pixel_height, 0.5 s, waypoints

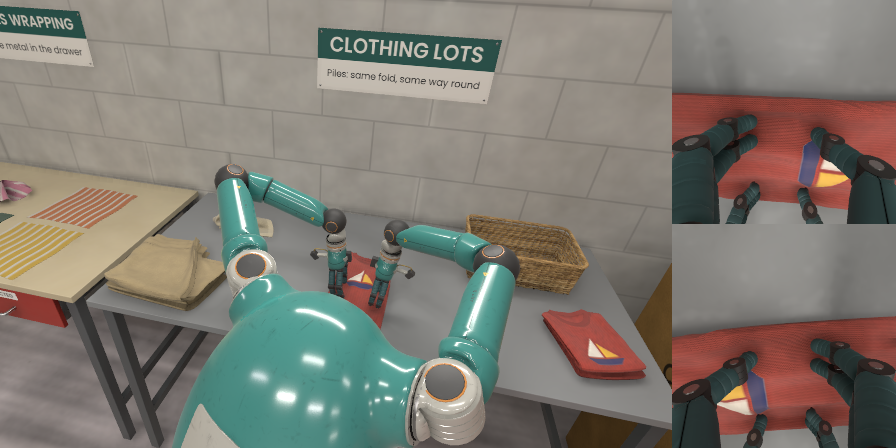R 159 804 909, -14 99 3, -26 -1 -96, 55, tips 0 -37 146, 12 35 147, -12 35 147. L 50 802 941, 14 99 -4, 26 0 97, 55, tips 0 37 146, 12 -36 146, -12 -36 146. Base. Camera 828, 2 52 85, 100 -4 0

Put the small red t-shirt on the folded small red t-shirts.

R376296018500500500501t500500500i500500500m500500500 L340287021500500500501t500500500i500500500m500500500 B500500500
